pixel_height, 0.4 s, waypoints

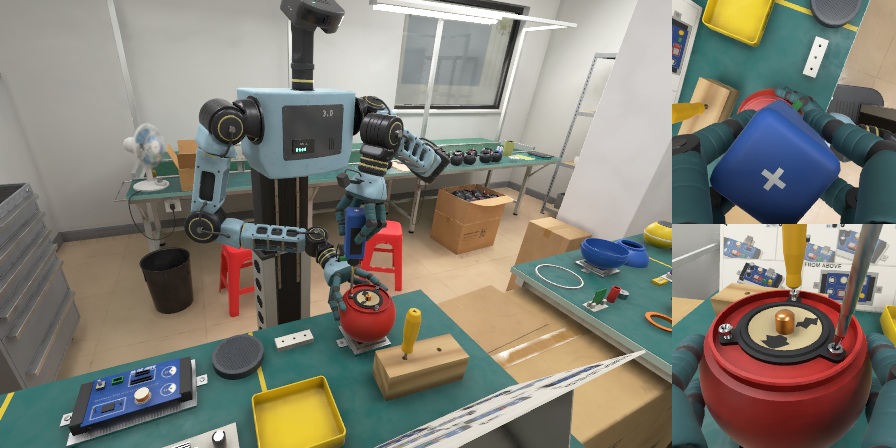R 86 514 637, 56 31 -77, -81 1 -58, 112, tips 19 -63 131, 19 66 130, -19 70 128, -19 -69 129. L 58 322 628, -18 96 -21, -67 3 74, 30, tips 20 21 129, 19 -25 130, -19 -16 129, -19 12 127. Base. Camera 614, 2 43 90, 100 -4 0

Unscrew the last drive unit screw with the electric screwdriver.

R361301099500500500486t498533504i503459504m503442504r503539506 L356224313500500500485t499478491i502536483m502527485r502476486 B500500500
